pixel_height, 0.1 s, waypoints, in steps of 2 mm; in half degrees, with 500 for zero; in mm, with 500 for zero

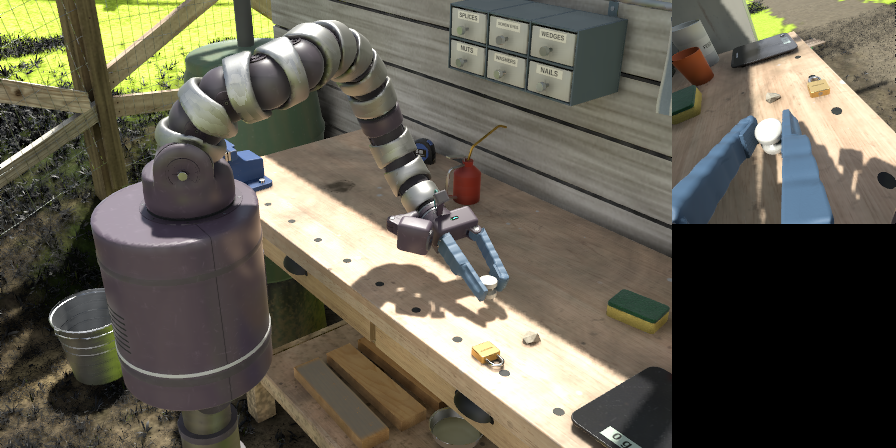R 252 780 1200, 40 42 -81, -91 5 -42, 34. Camera 1711, -2 46 89, 100 4 0

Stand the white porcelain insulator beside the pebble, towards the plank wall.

R482286469500501500498
